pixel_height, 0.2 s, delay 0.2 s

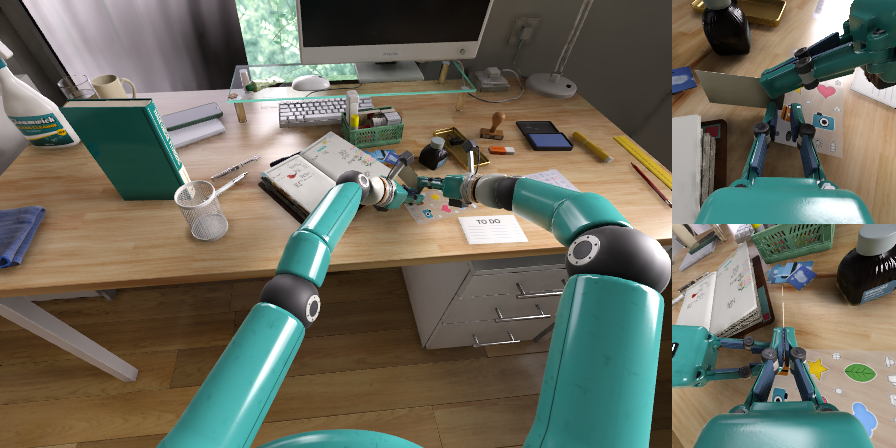R 228 557 619, -57 47 67, 82 34 46, 0. L 205 584 595, 73 53 43, 51 0 -86, 17. Camera 603, 0 76 65, 100 0 0

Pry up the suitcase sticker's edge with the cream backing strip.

R423181046500500500500 L415195018501493499500
